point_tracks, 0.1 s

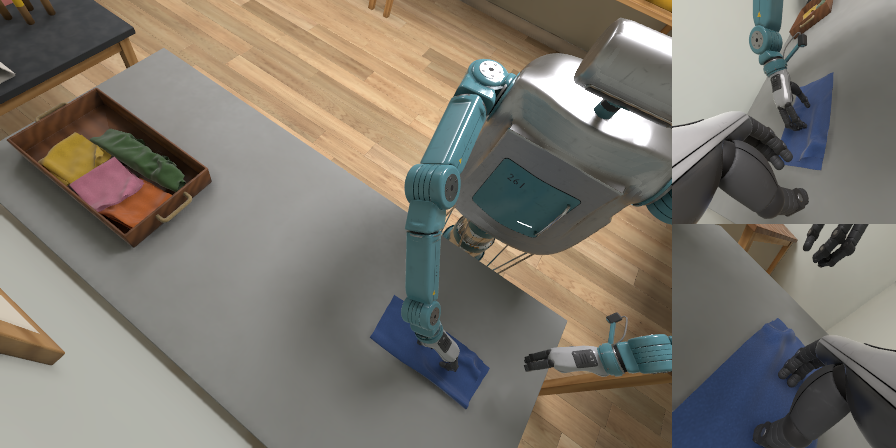R 259 339 970, -12 48 87, 79 58 -21, 60, tips 15 9 124, 21 83 125, 4 83 125. L 489 333 876, -20 47 86, 98 3 21, 36, tips 15 -21 124, 21 -72 126, 4 -72 125. Base. Camera 1792, 12 -47 -87
0: (450.0, 341.8, 0.865)
1: (419.7, 340.8, 0.978)
2: (445.0, 360.3, 0.961)
3: (0.015, 0.009, 0.124)
4: (0.021, 0.083, 0.125)
5: (0.004, 0.083, 0.125)
10: (576.9, 353.6, 0.773)
11: (548.2, 361.0, 0.882)
12: (528.2, 362.2, 0.870)
13: (0.015, -0.021, 0.124)
14: (0.021, -0.072, 0.126)
15: (0.004, -0.072, 0.125)
base: (0.000, 0.000, 0.000)

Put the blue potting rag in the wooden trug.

0: (449.2, 341.9, 0.869)
1: (422.8, 343.7, 0.980)
2: (440.6, 357.3, 0.968)
3: (0.016, 0.026, 0.123)
4: (0.021, 0.073, 0.125)
5: (0.004, 0.078, 0.124)
10: (576.6, 354.0, 0.773)
11: (548.0, 361.3, 0.882)
12: (527.9, 362.5, 0.870)
15: (0.004, -0.072, 0.126)
